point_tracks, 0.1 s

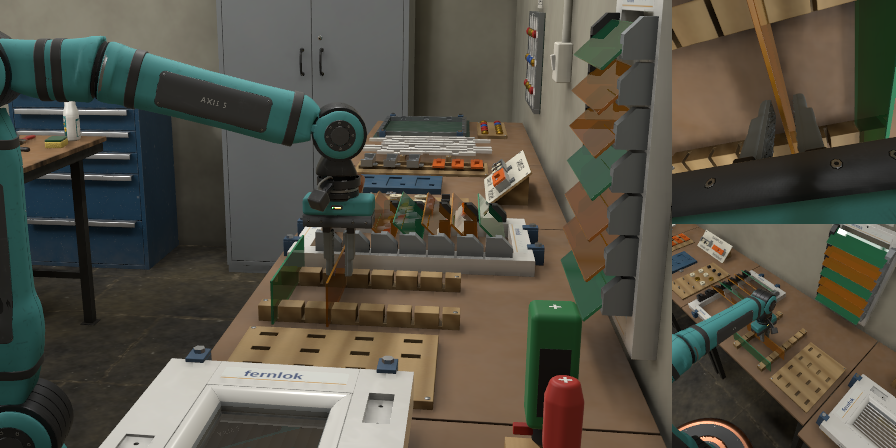R 6 71 1372, 1 97 26, -99 -3 15, 20. Base. Camera 483, -1 -97 -26
0: (338.0, 194.8, 1.341)
1: (350.6, 267.0, 1.369)
2: (326.7, 266.1, 1.375)
base: (0.000, 0.000, 0.000)

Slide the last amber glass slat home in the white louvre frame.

0: (337.9, 194.8, 1.341)
1: (344.7, 266.7, 1.370)
2: (332.6, 266.3, 1.373)
